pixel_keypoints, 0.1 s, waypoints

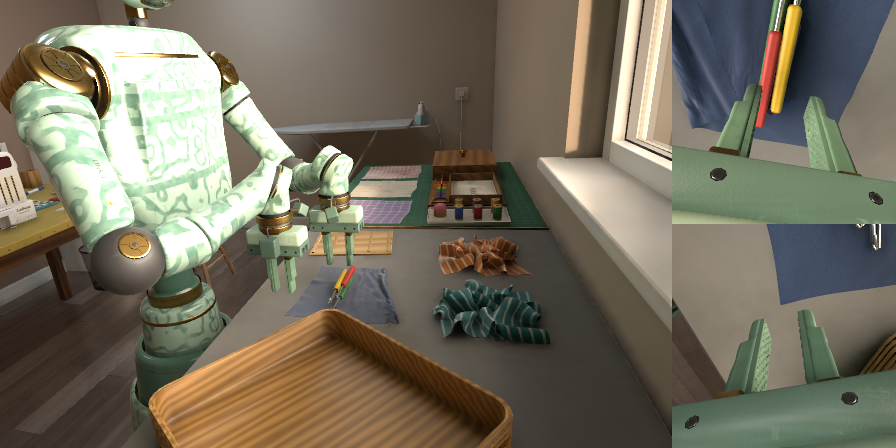R -105 122 863, 8 94 33, 95 3 -31, 24. L 9 79 974, 8 94 33, -95 -2 30, 35. Base. Camera 454, -8 -94 -33

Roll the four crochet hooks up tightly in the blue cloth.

R439507505438590504458592504 L494467531488540528509542531 B500500500
